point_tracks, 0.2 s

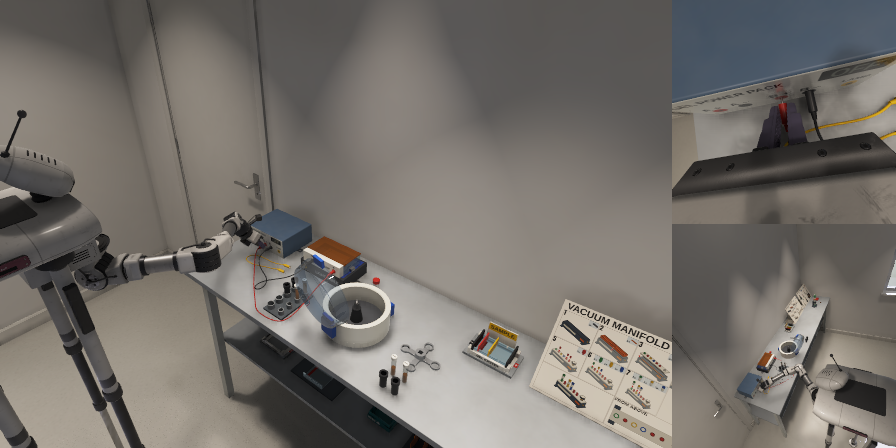R -341 96 2030, 39 48 79, 76 32 -57, 11. Base. Camera 1177, -1 -85 -52
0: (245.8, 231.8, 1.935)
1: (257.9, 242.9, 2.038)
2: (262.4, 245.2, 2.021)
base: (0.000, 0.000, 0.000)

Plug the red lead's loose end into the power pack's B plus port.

0: (247.6, 231.0, 1.942)
1: (260.4, 242.3, 2.042)
2: (263.4, 243.8, 2.031)
